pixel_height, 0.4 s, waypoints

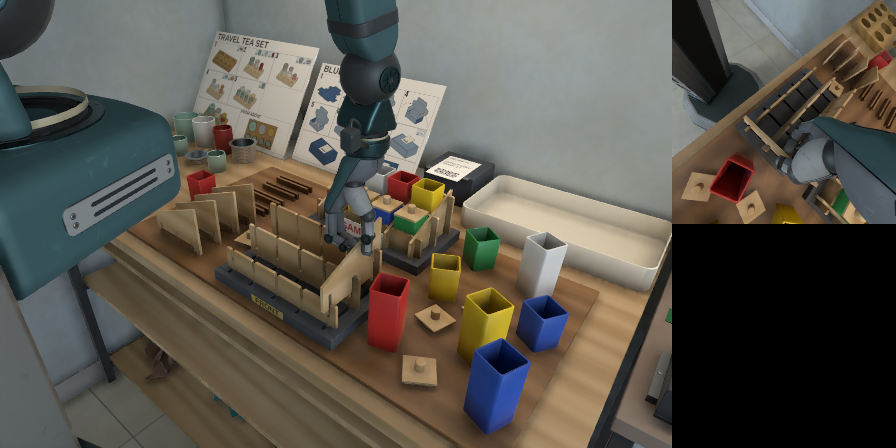R 53 372 559, 46 81 -37, -66 59 46, 0, tips 19 57 118, 23 69 102, 3 71 107. Base. Camera 498, 0 51 86, 100 0 0

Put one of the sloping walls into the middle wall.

R371255113500500500500t500505497i500499500m500499500
